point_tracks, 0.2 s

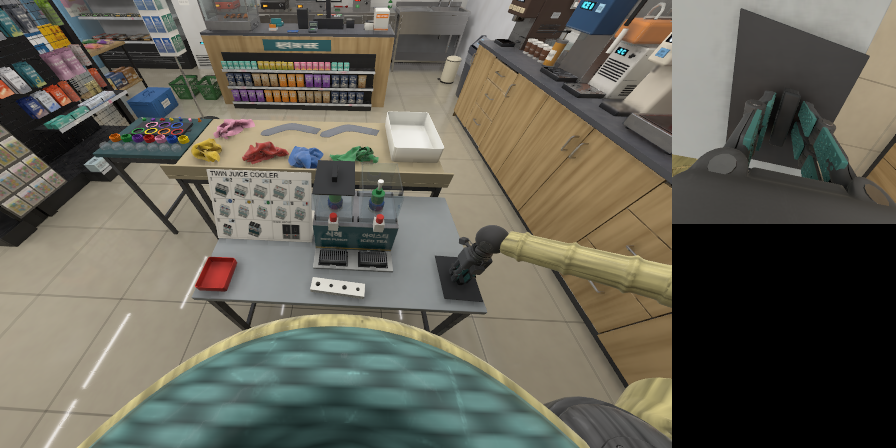R 473 194 855, 0 64 77, 100 7 -6, 34. Base. Head 1 50. Camera 814, 0 -64 -77
0: (473.9, 257.4, 0.762)
1: (451.7, 273.2, 0.856)
2: (466.1, 274.3, 0.853)
base: (0.000, 0.000, 0.000)
head: (0.025, 0.880)

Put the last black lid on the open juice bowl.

0: (474.0, 257.4, 0.762)
1: (455.4, 273.4, 0.856)
2: (462.6, 274.0, 0.854)
